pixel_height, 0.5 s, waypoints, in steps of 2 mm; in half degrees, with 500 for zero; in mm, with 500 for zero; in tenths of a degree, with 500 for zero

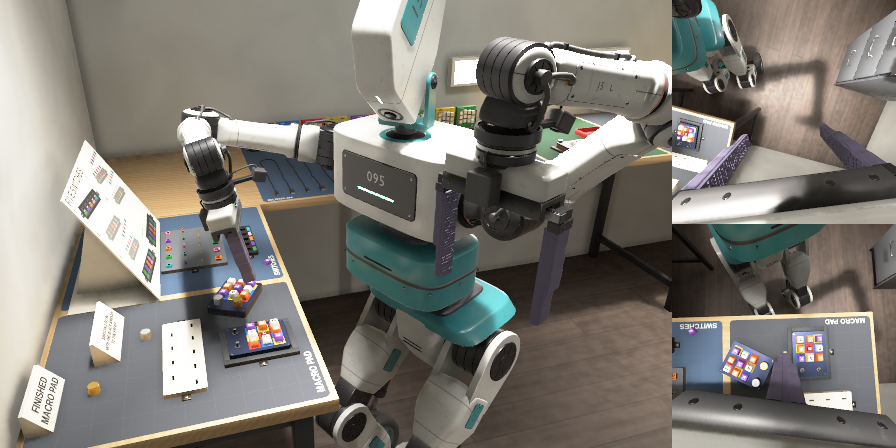R -182 574 965, 23 97 3, 10 1 -100, 0. L 181 366 580, 0 100 0, 65 0 -76, 128. Base. Camera 1492, 0 43 90, 100 1 0

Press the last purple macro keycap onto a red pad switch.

R259266451500517499500 L487287563 B500500500
